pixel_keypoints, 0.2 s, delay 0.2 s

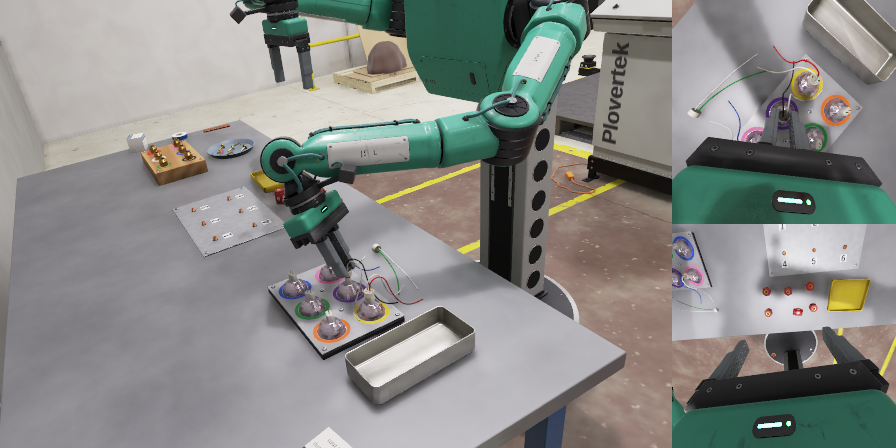R -91 -306 1088, 13 87 47, -56 -33 76, 110. L 14 73 874, 47 85 21, -50 46 -74, 16. Camera 537, -13 -88 -47

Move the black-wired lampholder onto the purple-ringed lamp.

R446195499472290500442279500 L474478504505573511511563497
